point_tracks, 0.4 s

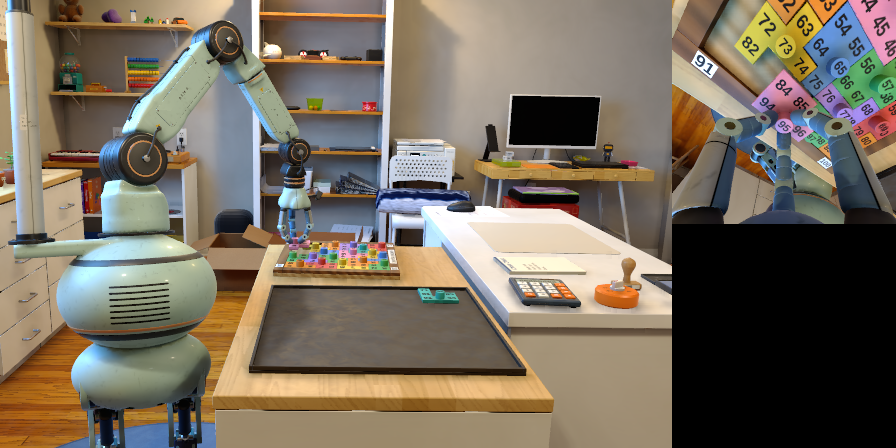R -119 40 1783, -1 97 23, 22 23 -95, 16, tips 0 -16 147, 15 8 147, -13 7 146. Base. Camera 1197, 2 -98 -21
0: (293.5, 195.9, 1.756)
1: (292.5, 235.5, 1.801)
2: (294.6, 238.7, 1.766)
3: (0.000, -0.016, 0.147)
4: (0.015, 0.008, 0.147)
5: (-0.013, 0.007, 0.146)
base: (0.000, 0.000, 0.000)

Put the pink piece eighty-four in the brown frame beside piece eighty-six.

0: (293.2, 201.3, 1.758)
1: (292.9, 241.2, 1.797)
2: (294.1, 243.2, 1.777)
3: (0.000, -0.010, 0.145)
4: (0.008, 0.003, 0.143)
5: (-0.008, 0.004, 0.144)
